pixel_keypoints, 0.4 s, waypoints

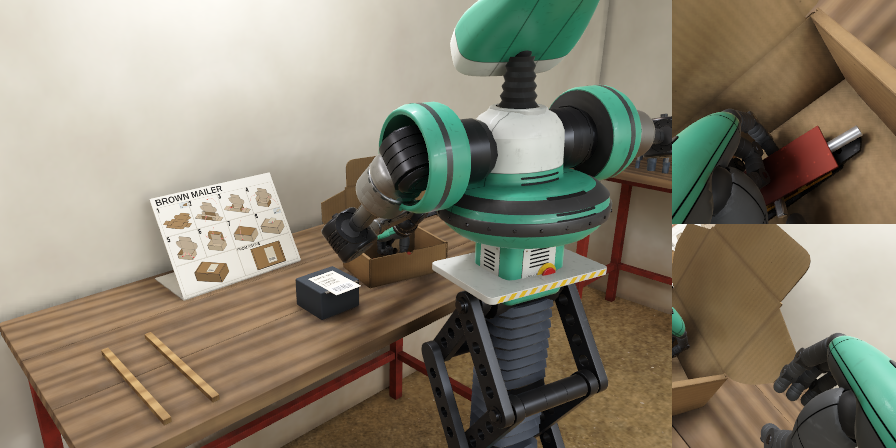R 374 -94 1729, -36 79 49, -82 -52 23, 30, tips 15 25 124, 21 70 125, 4 70 125, -13 72 122, -27 73 109. L 177 114 1716, 3 94 33, 43 28 -86, 36, tips 15 -12 112, 15 -82 113, 6 -43 74, -10 -40 66, -21 -39 60. Base. Camera 1559, -3 -94 -34

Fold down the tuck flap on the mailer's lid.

R646399500635458499618443501t500499500i500501500m500500500r500500500l500500500 L558457476564522476552511481t500500500i500500500m500500500r500500500l500500500 B500500500
